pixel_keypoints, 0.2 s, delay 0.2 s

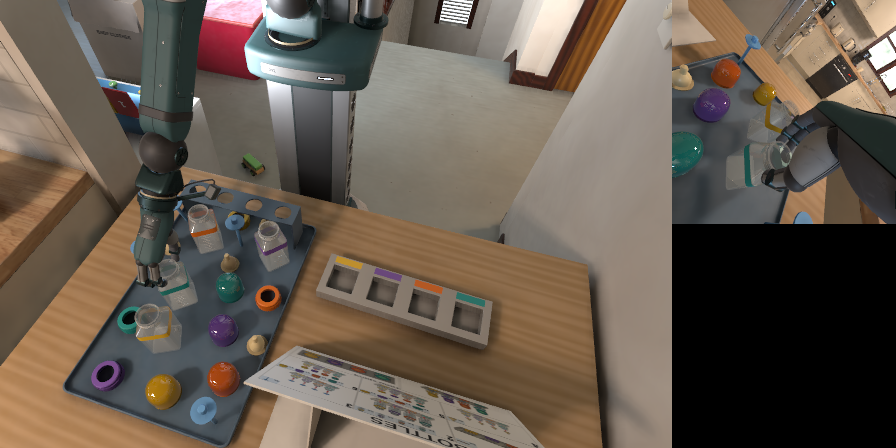R -327 87 790, -9 58 81, -28 76 -58, 38, tips 15 18 125, 21 72 125, 4 71 126. Base. Camera 812, 2 -60 -80

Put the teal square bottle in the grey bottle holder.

R311513502337553495325580508t500508498i500496499m500499499 B500500500
